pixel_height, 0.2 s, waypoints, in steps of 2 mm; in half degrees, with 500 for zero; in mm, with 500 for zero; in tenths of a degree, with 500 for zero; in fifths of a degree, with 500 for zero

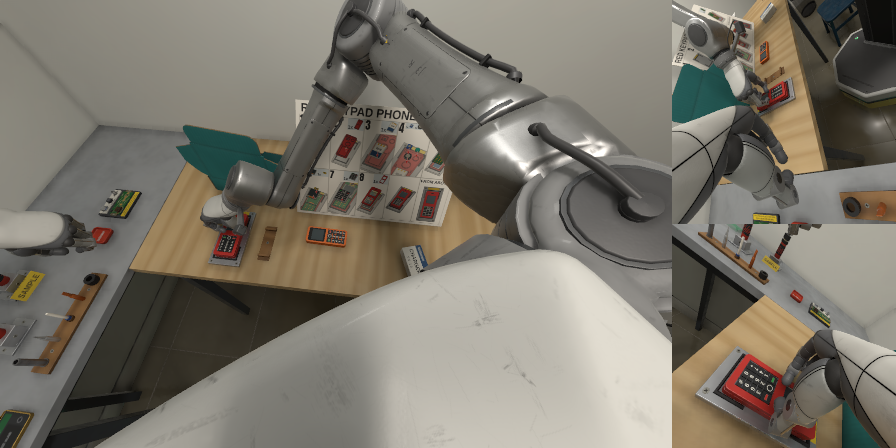R -284 608 324, 0 100 0, -99 0 14, 8, tips 17 33 122, 18 68 123, 7 47 80, -10 43 71. L -540 483 213, -30 94 16, -91 -24 -33, 2, tips 17 -37 122, 19 -64 124, 7 -47 81, -11 -43 71. Base. Head -29 60. Camera 1441, 0 87 50, 100 0 0

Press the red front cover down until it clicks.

R230231414500500500499t500501500i500500500m500500501r500500500 L073249479500500500501t500499500i500500500m500500500r500500500 B500500500
